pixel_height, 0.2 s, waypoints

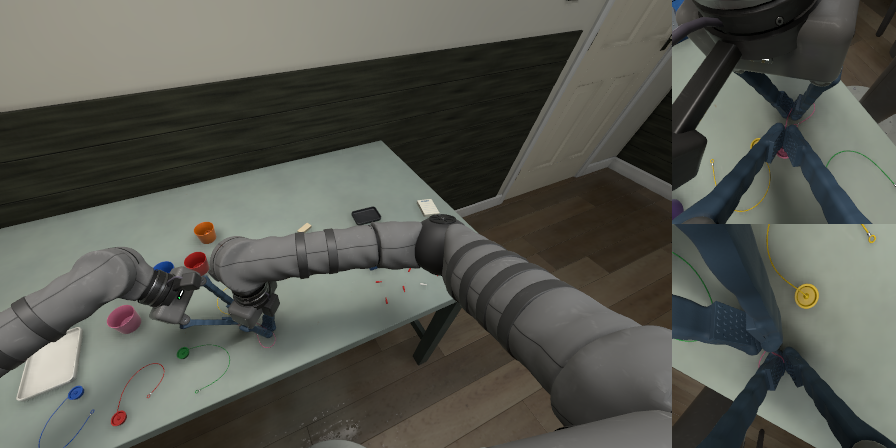R -157 632 280, 0 100 0, 34 0 94, 0. L -214 589 290, 64 76 7, -19 25 -95, 0. Camera 648, 0 72 69, 100 0 0

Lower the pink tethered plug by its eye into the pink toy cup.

R266328016500500500500 L237315058
